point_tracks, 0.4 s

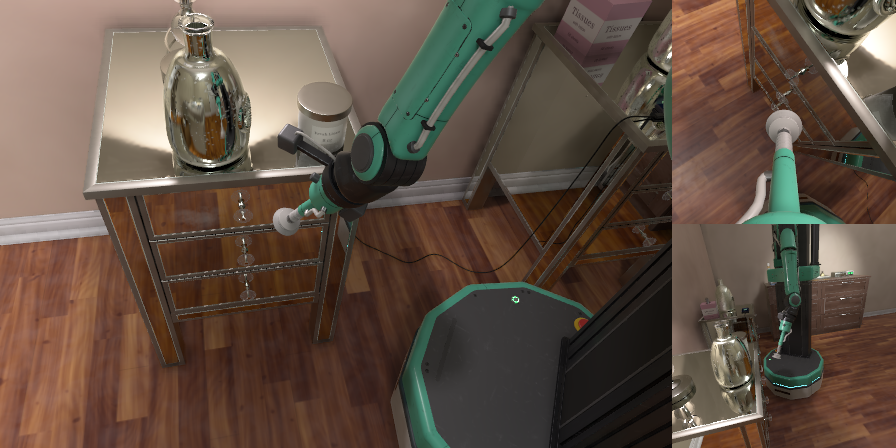R -77 -4 758, -49 26 83, 33 -83 46, 40. Camera 696, 10 -64 -76
0: (321.5, 197.0, 0.658)
1: (277.9, 236.9, 0.744)
2: (292.5, 205.0, 0.772)

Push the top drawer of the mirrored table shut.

done
